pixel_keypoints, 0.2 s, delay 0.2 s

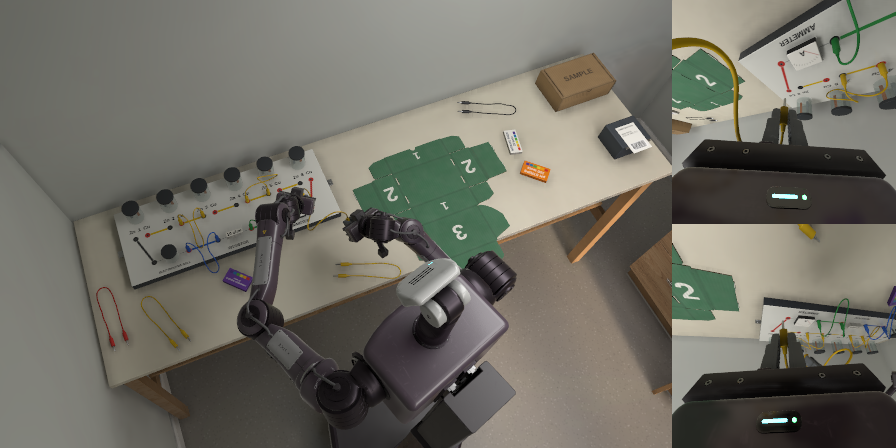R 41 -6 1763, -41 -9 91, -77 57 -29, 11. L -106 -82 1802, 15 -21 97, -97 -20 10, 11. Base. Camera 2612, 0 -45 -89

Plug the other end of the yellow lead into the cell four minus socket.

R529501501514492500510498502 L456470501462458501468460501 B574523546
